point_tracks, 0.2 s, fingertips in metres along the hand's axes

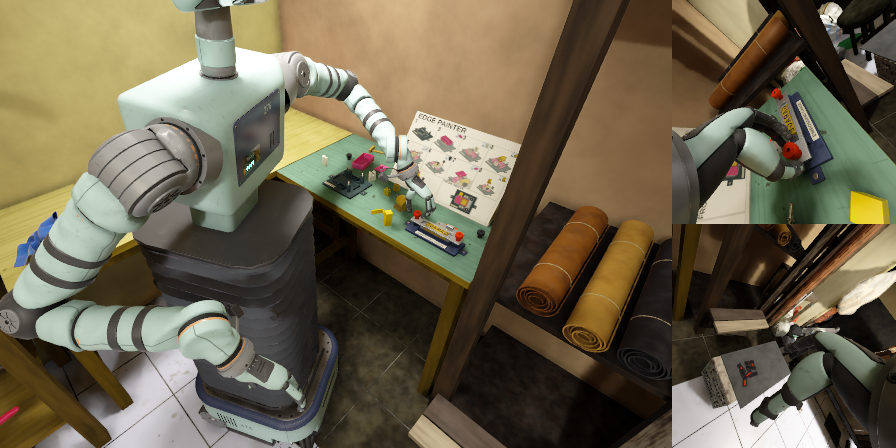R -109 310 659, 0 77 64, 95 19 -23, 81, tips 13 -10 103, 18 89 104, 3 90 105. L 245 -36 1082, -1 77 64, -85 -34 40, 31, tips 13 -17 104, 20 -61 105, 6 -61 105. Base. Camera 725, 0 -77 -64
0: (267.8, 357.8, 0.582)
1: (250.7, 384.2, 0.670)
2: (301.1, 400.9, 0.647)
3 thumb: (0.013, -0.010, 0.103)
4 index: (0.018, 0.089, 0.104)
5 middle: (0.003, 0.090, 0.105)
10: (423.0, 177.2, 1.005)
11: (408.5, 208.4, 1.092)
12: (424.5, 213.9, 1.072)
13 thumb: (0.013, -0.017, 0.104)
14 index: (0.020, -0.061, 0.105)
15 middle: (0.006, -0.061, 0.105)
base: (0.000, 0.000, 0.000)

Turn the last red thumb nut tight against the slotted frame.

0: (267.8, 357.9, 0.582)
1: (250.8, 384.3, 0.670)
2: (301.1, 401.0, 0.647)
10: (423.0, 176.7, 1.005)
11: (408.7, 208.5, 1.090)
12: (425.2, 213.1, 1.072)
14 index: (0.020, -0.060, 0.105)
15 middle: (0.006, -0.060, 0.105)
